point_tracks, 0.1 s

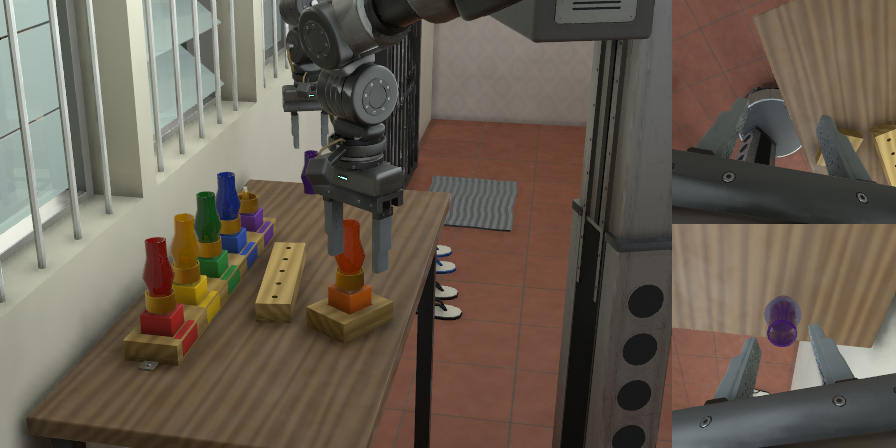R -55 -177 2064, 1 93 36, -99 6 -11, 48. L 27 37 1208, 1 93 37, -70 -25 67, 67. Base. Camera 1511, -1 -93 -37
0: (308.0, 85.7, 2.021)
1: (325.0, 139.9, 2.068)
2: (293.4, 141.4, 2.061)
10: (356.1, 161.4, 1.164)
11: (332.1, 243.2, 1.238)
12: (382.0, 262.3, 1.179)
base: (0.000, 0.000, 0.000)

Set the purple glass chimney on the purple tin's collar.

0: (308.3, 87.0, 2.021)
1: (325.3, 141.1, 2.069)
2: (293.7, 142.6, 2.061)
10: (356.3, 161.3, 1.165)
11: (332.2, 243.0, 1.238)
12: (382.1, 262.2, 1.179)
